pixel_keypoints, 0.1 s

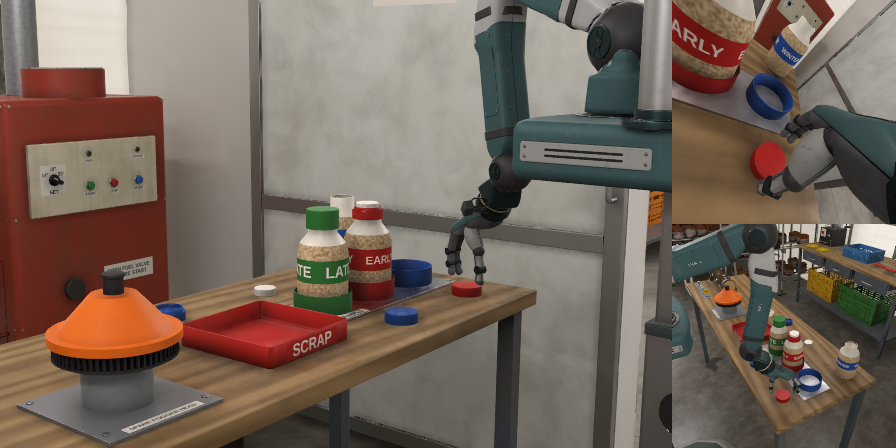R 249 93 1705, 0 98 17, -41 -16 90, 72, tips 15 3 125, 21 90 126, 4 90 126. Camera 430, 0 -98 -17

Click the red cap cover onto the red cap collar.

R630489501641588503617575500t500503500i500497500m500495500
